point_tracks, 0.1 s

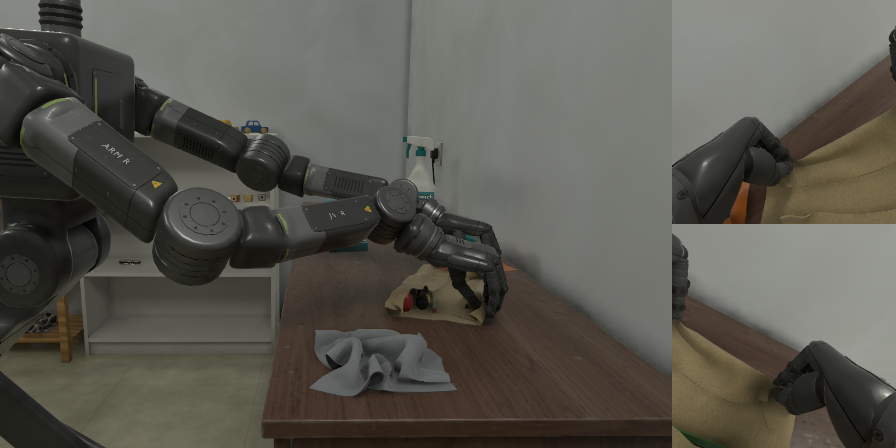R 245 129 875, 34 91 22, 93 -30 -22, 0, tips 17 34 124, 22 47 125, 4 47 125, -13 47 122, -28 49 109. L 294 92 1062, 35 94 -5, -90 35 27, 0, tips 14 -40 124, 20 -47 125, 4 -50 125, -12 -47 122, -28 -49 109. Base. Camera 1108, 1 -98 -18
0: (465.0, 235.7, 0.849)
1: (480.6, 304.9, 0.877)
2: (492.9, 301.7, 0.873)
3: (0.017, 0.034, 0.124)
4: (0.022, 0.047, 0.125)
5: (0.004, 0.047, 0.125)
6: (-0.013, 0.047, 0.122)
7: (-0.028, 0.049, 0.109)
10: (462.9, 212.9, 1.069)
11: (480.1, 271.9, 1.065)
12: (490.0, 268.6, 1.060)
13: (0.014, -0.040, 0.124)
14: (0.020, -0.047, 0.125)
15: (0.004, -0.050, 0.125)
16: (-0.012, -0.047, 0.122)
17: (-0.028, -0.049, 0.109)
base: (0.000, 0.000, 0.000)

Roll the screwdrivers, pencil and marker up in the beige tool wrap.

0: (465.1, 235.8, 0.848)
1: (480.6, 305.1, 0.877)
2: (493.2, 301.7, 0.872)
3: (0.016, 0.038, 0.123)
4: (0.022, 0.056, 0.127)
5: (0.003, 0.056, 0.125)
6: (-0.013, 0.054, 0.121)
7: (-0.029, 0.058, 0.110)
10: (463.0, 213.3, 1.069)
11: (480.2, 272.3, 1.065)
12: (490.1, 269.0, 1.060)
13: (0.016, -0.041, 0.123)
14: (0.021, -0.053, 0.126)
15: (0.004, -0.056, 0.125)
16: (-0.012, -0.055, 0.122)
17: (-0.029, -0.058, 0.110)
